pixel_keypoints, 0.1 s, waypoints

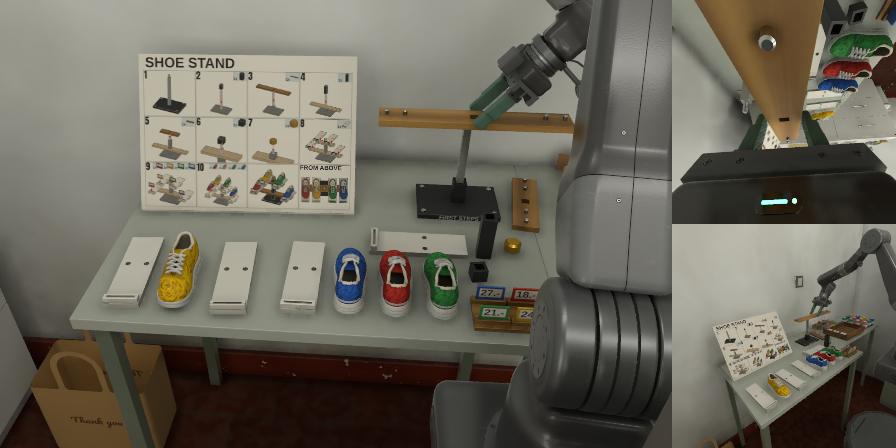R 246 -188 1022, -64 58 50, -8 60 -80, 49. Base. Camera 687, 0 -80 -60

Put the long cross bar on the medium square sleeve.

R694247531638310523641331534 B500500500
